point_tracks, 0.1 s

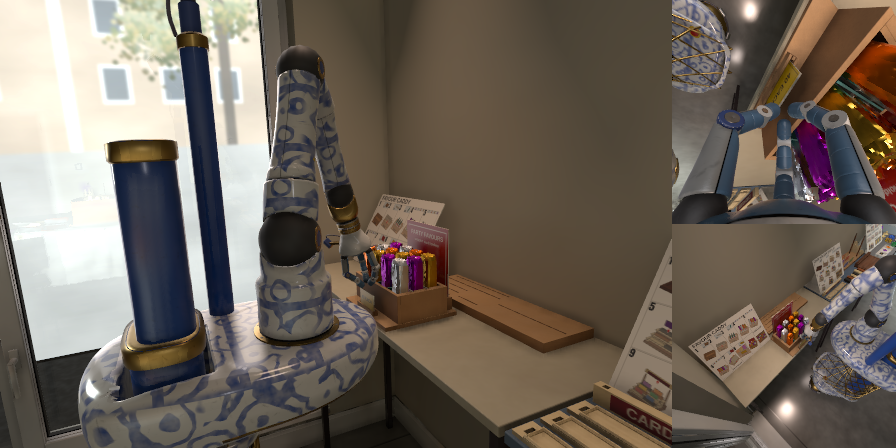R 80 153 1087, 29 92 27, 87 -37 31, 12, tips 0 -14 146, 12 7 146, -12 7 146. Base. Camera 449, -5 -98 -18
0: (352.3, 239.4, 1.055)
1: (359.7, 282.0, 1.082)
2: (369.7, 277.1, 1.092)
3: (0.000, -0.014, 0.146)
4: (0.012, 0.007, 0.146)
5: (-0.012, 0.007, 0.146)
base: (0.000, 0.000, 0.000)

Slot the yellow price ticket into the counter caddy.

0: (351.4, 235.8, 1.049)
1: (357.6, 279.3, 1.075)
2: (369.9, 273.4, 1.087)
3: (0.000, -0.020, 0.146)
4: (0.017, 0.010, 0.146)
5: (-0.018, 0.010, 0.146)
